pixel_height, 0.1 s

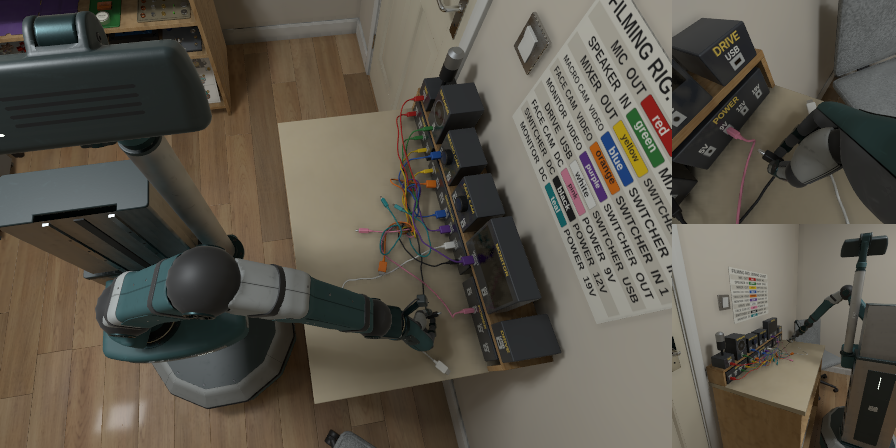R 262 941 144, 50 64 58, 41 42 -81, 0, tips 15 36 124, 16 56 125, 7 45 63. Base. Camera 996, 3 92 38, 100 -4 0

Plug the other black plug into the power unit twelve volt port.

R431319052518523509499t502511496i502489496m500500500
